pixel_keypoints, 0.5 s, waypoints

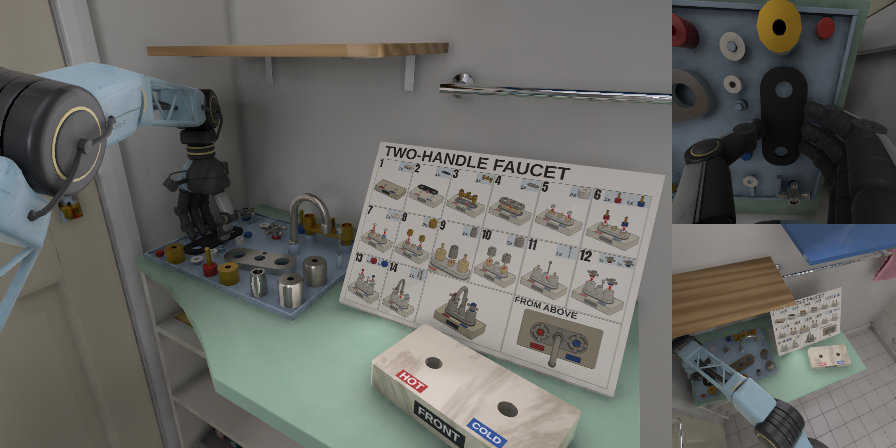R -291 15 964, 1 92 40, -83 -22 52, 47, tips 0 -36 176, 30 34 178, 0 34 178, -30 34 178. Camera 1250, -1 -92 -40

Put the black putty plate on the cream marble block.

R368435500387513498366502502t500500500i500500500m500500500r500500500
